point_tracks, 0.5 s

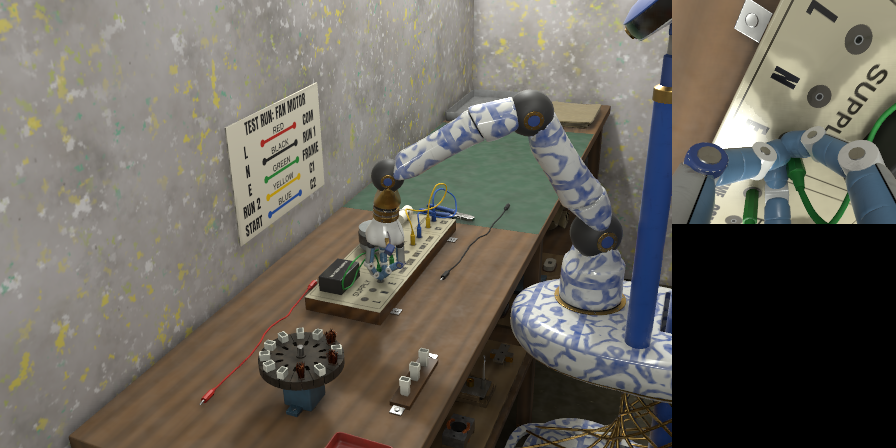R 110 117 1699, -2 89 46, -89 -22 40, 0, tips 0 -3 140, 8 1 143, -9 -2 142. Base. Camera 866, -6 -91 -41
0: (384.2, 227.7, 1.645)
1: (385.7, 273.9, 1.696)
2: (377.9, 271.8, 1.703)
3: (0.000, -0.003, 0.140)
4: (0.008, 0.001, 0.143)
5: (-0.009, -0.002, 0.142)
base: (0.000, 0.000, 0.000)

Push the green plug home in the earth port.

0: (383.9, 231.4, 1.651)
1: (387.4, 277.9, 1.700)
2: (375.7, 274.7, 1.712)
3: (0.000, 0.007, 0.135)
4: (-0.015, -0.009, 0.127)
5: (0.015, -0.009, 0.127)
